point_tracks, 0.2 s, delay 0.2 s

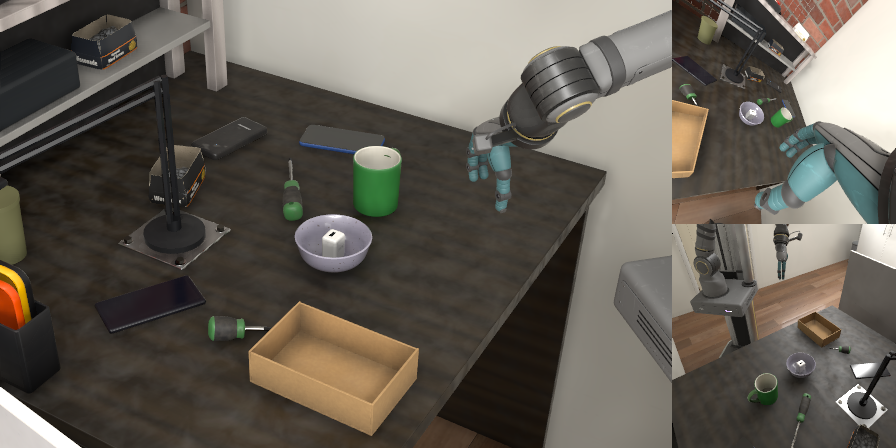R 185 -45 1236, -1 82 57, -29 -55 79, 58, tips 13 4 105, 18 74 106, 3 75 105. Camera 963, 1 -82 -57
0: (497.8, 97.5, 1.167)
1: (501.5, 203.1, 1.205)
2: (475.1, 169.5, 1.266)
3: (0.013, 0.004, 0.105)
4: (0.018, 0.074, 0.106)
5: (0.003, 0.075, 0.105)

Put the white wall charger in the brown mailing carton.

0: (442.4, 103.2, 1.253)
1: (447.7, 196.6, 1.300)
2: (423.8, 174.9, 1.343)
3: (0.013, 0.014, 0.104)
4: (0.018, 0.068, 0.105)
5: (0.003, 0.071, 0.105)
